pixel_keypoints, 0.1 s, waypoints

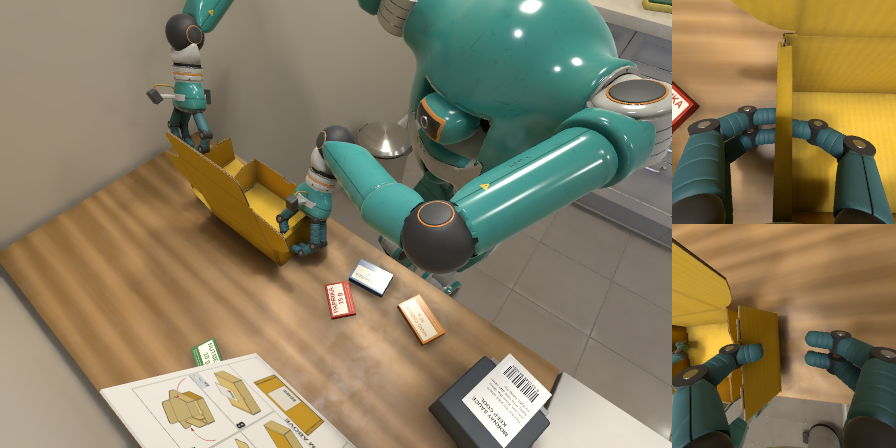R -322 -164 810, -9 91 40, -74 -33 59, 41, tips 0 -29 129, 12 29 131, -12 29 130. L -90 51 757, -39 85 35, -76 -51 41, 4, tips 0 10 128, 12 -11 130, -12 -11 129. Base. Camera 655, 1 -60 -80

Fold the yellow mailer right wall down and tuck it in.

R371323509378411473365406487t500499501i500500500m500499499 L478463510454534505459541508t500490494i500510494m500508496 B500500500
